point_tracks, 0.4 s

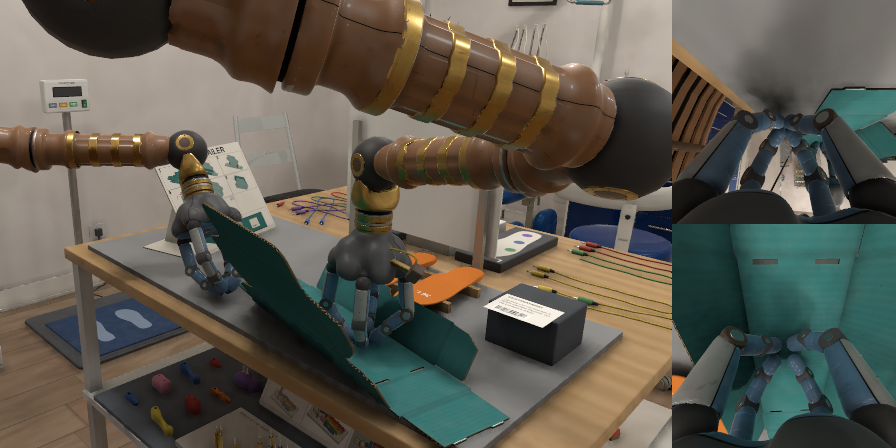R 45 180 997, -6 96 27, -98 -11 18, 19, tips 0 -18 173, 20 -1 174, 0 21 174, -19 -1 173. L -208 113 1138, 31 91 -26, 28 17 94, 4, tips 0 13 176, 13 1 177, 0 -11 176, -13 1 177. Base. Camera 1308, 3 -96 -29
0: (368.5, 264.3, 0.965)
1: (374.9, 335.6, 0.993)
2: (351.0, 332.0, 1.000)
3: (0.000, -0.018, 0.173)
4: (0.020, -0.001, 0.174)
5: (0.000, 0.021, 0.174)
6: (-0.019, -0.001, 0.173)
10: (206.6, 224.9, 1.169)
11: (226.0, 284.5, 1.149)
12: (220.1, 283.5, 1.126)
13: (0.000, 0.013, 0.176)
14: (0.013, 0.001, 0.177)
15: (0.000, -0.011, 0.176)
16: (-0.013, 0.001, 0.177)
base: (0.000, 0.000, 0.000)

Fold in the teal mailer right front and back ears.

0: (368.8, 268.5, 0.966)
1: (386.0, 341.7, 0.991)
2: (339.2, 334.2, 1.005)
3: (0.000, -0.044, 0.184)
4: (0.035, 0.000, 0.180)
5: (0.000, 0.033, 0.180)
6: (-0.036, 0.001, 0.181)
10: (207.9, 228.7, 1.167)
11: (228.6, 286.9, 1.138)
12: (223.5, 285.5, 1.119)
13: (0.000, 0.000, 0.168)
14: (-0.008, 0.002, 0.163)
15: (-0.001, 0.009, 0.162)
16: (0.007, 0.000, 0.164)
